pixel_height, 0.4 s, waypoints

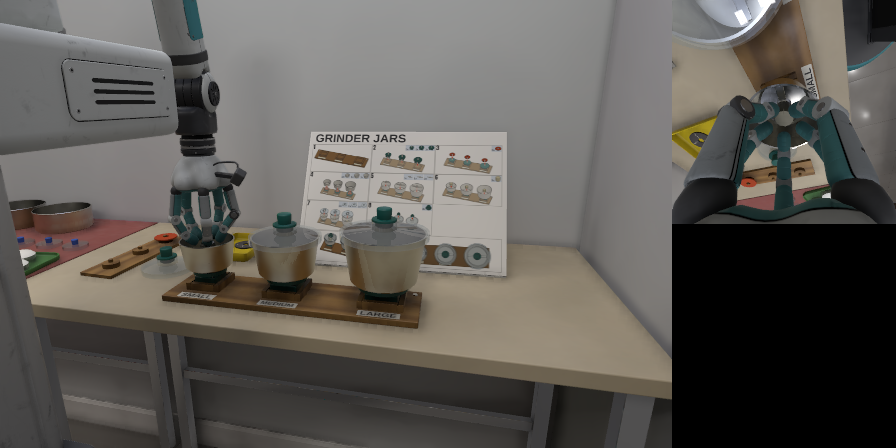R -244 235 765, -1 100 0, -100 -1 -2, 30, tips 0 -23 147, 22 -7 146, 14 19 146, -13 19 146, -22 -7 147. Base. Camera 346, 0 27 96, 100 1 0

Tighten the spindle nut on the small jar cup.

R206235108500430500501t500499499i500500500m500500500r501499501l500500499 B500500500
